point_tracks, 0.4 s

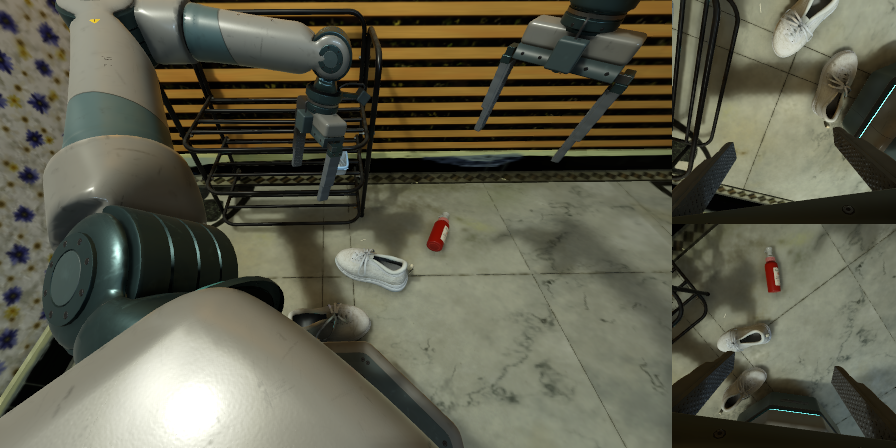R 332 -158 472, 0 63 78, 72 54 -44, 128. L -64 -112 621, -22 70 68, 50 68 -53, 128. Camera 878, 0 -62 -78
0: (562.3, 63.4, 0.378)
1: (478.3, 121.3, 0.504)
2: (562.1, 153.5, 0.439)
10: (316.7, 129.2, 0.539)
11: (323.0, 195.8, 0.581)
12: (295.3, 159.5, 0.660)

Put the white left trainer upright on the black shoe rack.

0: (562.4, 63.7, 0.378)
1: (478.3, 121.4, 0.504)
2: (562.0, 153.7, 0.440)
10: (332.2, 186.1, 0.578)
11: (328.0, 245.7, 0.613)
12: (307.8, 203.4, 0.699)
